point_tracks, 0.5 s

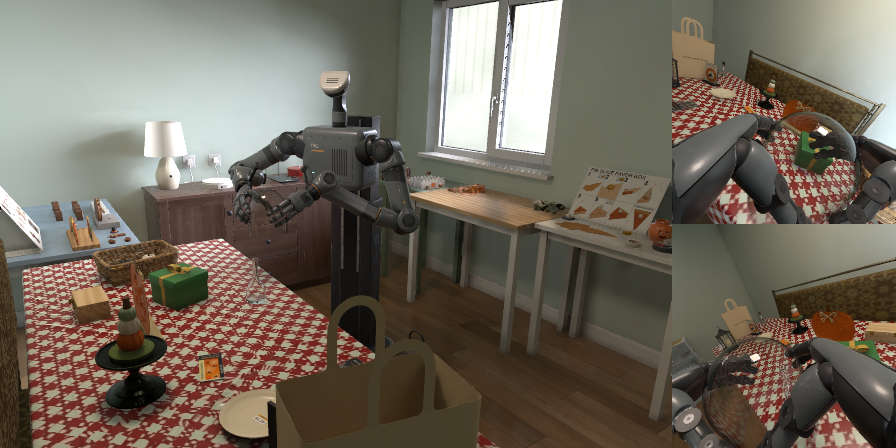R -276 -46 1829, 71 67 -24, -49 23 -84, 96, tips 15 -21 118, 30 116 119, 6 109 124, -17 101 121. L -214 -40 1811, -81 52 26, 13 -27 95, 96, tips 16 20 118, 30 -118 117, 6 -114 122, -18 -105 122. Base. Camera 715, 1 -96 -27
0: (236.3, 188.5, 1.857)
1: (268.1, 207.0, 1.877)
2: (248.1, 213.6, 1.780)
3: (0.015, -0.021, 0.118)
4: (0.030, 0.116, 0.119)
5: (0.006, 0.109, 0.124)
6: (-0.017, 0.101, 0.121)
10: (301.9, 193.7, 1.780)
11: (278.9, 207.9, 1.867)
12: (270.9, 215.8, 1.756)
13: (0.016, 0.020, 0.118)
14: (0.030, -0.118, 0.117)
15: (0.006, -0.114, 0.122)
16: (-0.018, -0.105, 0.122)
base: (0.000, 0.000, 0.000)

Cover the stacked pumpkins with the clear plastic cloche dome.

0: (240.2, 171.0, 1.786)
1: (272.6, 191.1, 1.793)
2: (249.0, 196.6, 1.703)
3: (0.018, -0.009, 0.122)
4: (0.029, 0.099, 0.126)
5: (0.005, 0.101, 0.126)
10: (302.7, 176.8, 1.684)
11: (281.9, 191.8, 1.782)
12: (268.8, 198.6, 1.675)
13: (0.018, 0.005, 0.122)
14: (0.030, -0.105, 0.122)
15: (0.006, -0.105, 0.124)
16: (-0.018, -0.103, 0.123)
base: (0.000, 0.000, 0.001)
